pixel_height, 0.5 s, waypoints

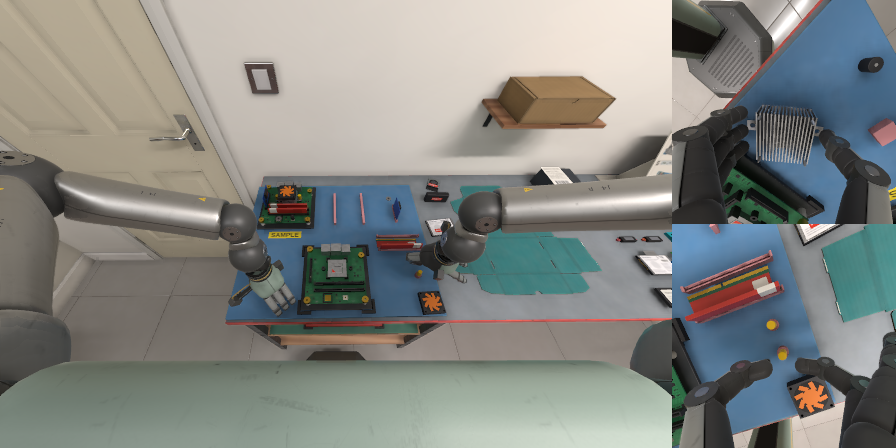R 267 610 290, 7 96 26, 97 0 -25, 22, tips 0 -21 129, 23 103 129, 0 19 130, -23 103 129. L -179 653 219, 3 100 -3, -67 4 74, 82, tips 0 51 145, 23 -49 147, 0 -49 147, -23 -49 147. Base. Head 0 54. Camera 691, 0 81 58, 100 0 0

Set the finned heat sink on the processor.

R425264081500500500501t500500500i500501501m500500500r500500500 L274292039500500500483t500493500i500512500m500512500r500512500
